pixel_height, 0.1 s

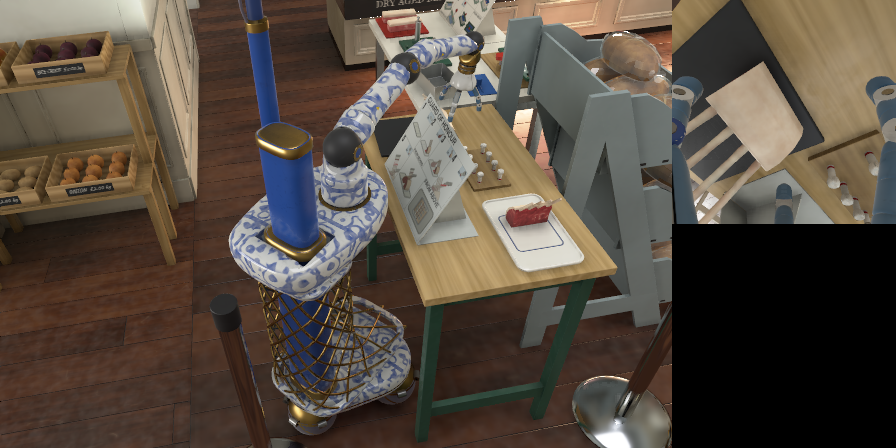R 389 1068 1816, -11 99 5, 56 10 -82, 142, tips 0 -82 146, 71 41 146, -71 41 147. Base. Camera 1182, -3 66 75, 100 5 0

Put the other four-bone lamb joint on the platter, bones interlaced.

R456108106499499501500t500499500i500500500m500500500 B500500500
